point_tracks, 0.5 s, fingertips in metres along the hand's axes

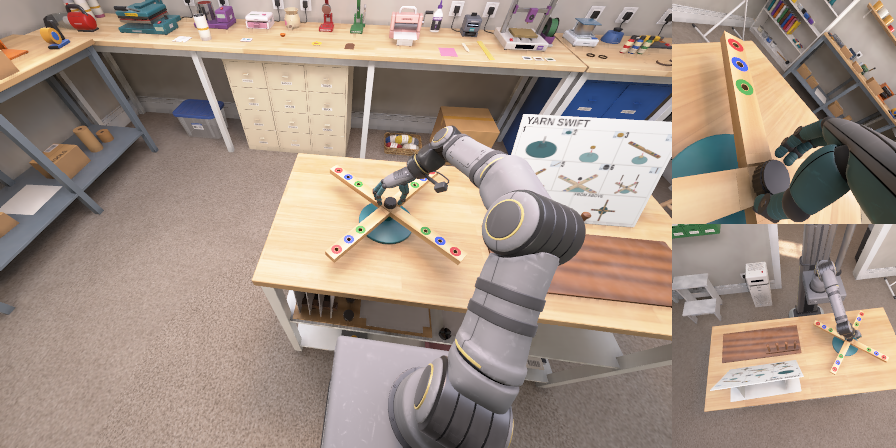R 154 -66 742, 1 61 79, -99 -8 7, 42, tips 13 12 104, 20 66 105, 5 67 105. Base. Head 8 52. Camera 643, 0 -62 -79
0: (396.5, 167.2, 0.647)
1: (399.9, 200.8, 0.740)
2: (377.9, 199.3, 0.744)
3 thumb: (0.013, 0.012, 0.104)
4 index: (0.020, 0.066, 0.105)
5 middle: (0.005, 0.067, 0.105)
base: (0.000, 0.000, 0.000)
head: (0.139, 0.908)

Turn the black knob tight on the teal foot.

0: (397.6, 167.9, 0.648)
1: (396.6, 197.8, 0.750)
2: (382.6, 204.0, 0.735)
3 thumb: (0.013, 0.016, 0.105)
4 index: (0.020, 0.057, 0.105)
5 middle: (0.005, 0.058, 0.105)
